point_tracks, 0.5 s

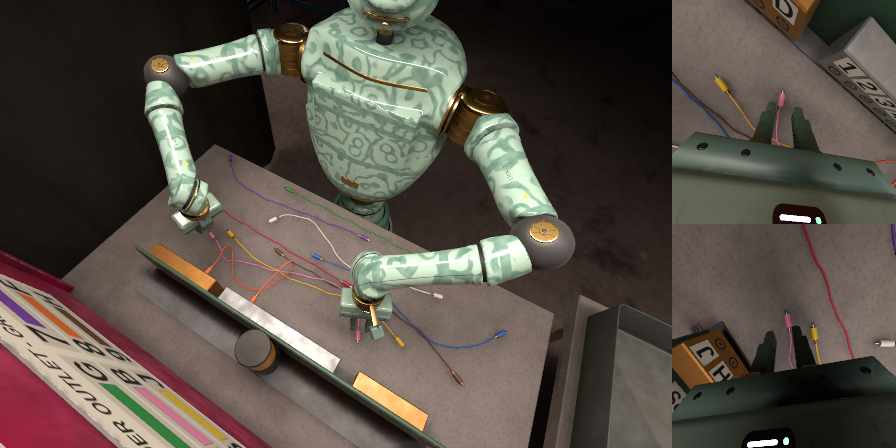R -375 6 867, -22 35 91, 71 -58 40, 24. L 59 247 740, -6 72 69, -99 -11 2, 24. Base. Camera 842, 4 -52 -85
0: (195.2, 208.7, 0.758)
1: (196.7, 229.7, 0.859)
2: (210.2, 220.9, 0.876)
10: (365.8, 297.4, 0.657)
11: (350.4, 323.7, 0.740)
12: (368.2, 325.7, 0.739)
base: (0.000, 0.000, 0.000)

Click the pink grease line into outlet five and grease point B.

0: (195.0, 206.6, 0.763)
1: (196.7, 227.4, 0.864)
2: (210.4, 218.9, 0.881)
10: (367.0, 297.9, 0.657)
11: (351.5, 324.1, 0.740)
12: (369.3, 326.2, 0.739)
